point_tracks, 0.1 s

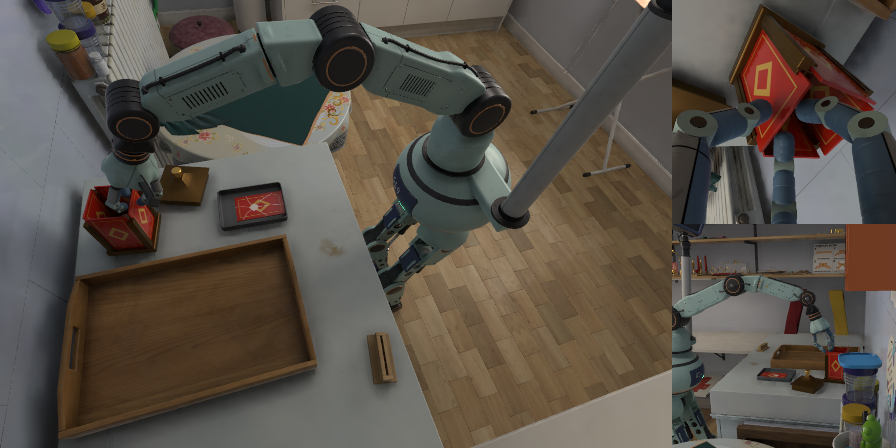R -441 -53 738, -45 51 73, -88 -12 -46, 23, tips 0 -19 147, 17 10 147, -17 10 146. Base. Camera 775, 7 -53 -85
0: (130.2, 162.4, 0.650)
1: (140.5, 199.6, 0.748)
2: (117.4, 196.6, 0.728)
3: (0.000, -0.019, 0.147)
4: (0.017, 0.010, 0.147)
5: (-0.017, 0.010, 0.146)
base: (0.000, 0.000, 0.000)

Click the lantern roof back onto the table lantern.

0: (128.7, 148.8, 0.631)
1: (137.5, 188.8, 0.727)
2: (113.4, 184.8, 0.706)
3: (0.000, -0.020, 0.147)
4: (0.016, 0.010, 0.146)
